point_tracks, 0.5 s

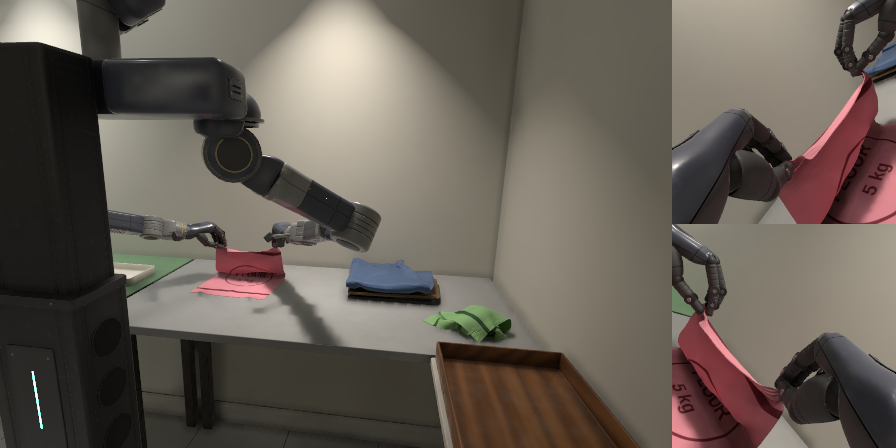R -207 78 1286, -32 66 68, -38 -75 54, 0, tips 15 54 118, 18 59 125, 4 57 124, -13 53 121, -28 55 109. L -410 80 1327, 45 70 56, -62 69 -37, 0, tips 15 -48 121, 16 -61 126, 4 -57 125, -12 -52 122, -28 -54 109. Base. Camera 1259, 2 -98 -21
0: (282.8, 222.9, 1.204)
1: (275.7, 248.1, 1.280)
2: (274.0, 243.6, 1.291)
3: (0.015, 0.054, 0.118)
4: (0.018, 0.059, 0.125)
5: (0.004, 0.057, 0.124)
6: (-0.013, 0.053, 0.121)
7: (-0.028, 0.055, 0.109)
10: (197.4, 221.9, 1.261)
11: (217.4, 247.7, 1.324)
12: (221.6, 243.6, 1.331)
13: (0.015, -0.048, 0.121)
14: (0.016, -0.061, 0.126)
15: (0.004, -0.057, 0.125)
16: (-0.012, -0.052, 0.122)
17: (-0.028, -0.054, 0.109)
base: (0.000, 0.000, 0.000)

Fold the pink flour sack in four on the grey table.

0: (279.8, 235.3, 1.180)
1: (272.7, 260.4, 1.256)
2: (271.0, 255.6, 1.267)
3: (0.020, 0.071, 0.107)
4: (0.020, 0.038, 0.117)
5: (0.005, 0.049, 0.120)
10: (193.1, 232.9, 1.238)
11: (213.8, 258.6, 1.301)
12: (218.0, 254.5, 1.308)
13: (0.020, -0.073, 0.106)
14: (0.020, -0.038, 0.116)
15: (0.004, -0.047, 0.120)
